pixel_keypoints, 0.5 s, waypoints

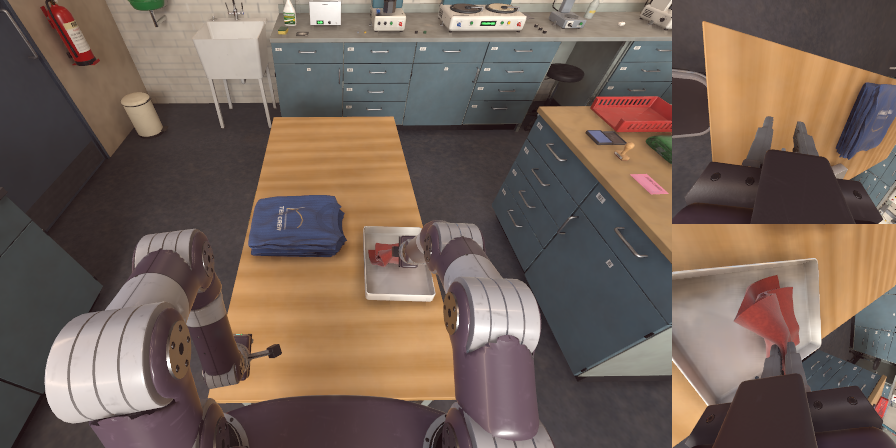R 221 93 1037, 3 9 100, 2 -100 9, 9. L -235 330 814, -8 24 97, 1 -97 24, 31. Base. Head 0 48. Camera 1761, 0 -67 -74

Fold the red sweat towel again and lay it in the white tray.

R575509493568514495568505493 L400698500 B500500500
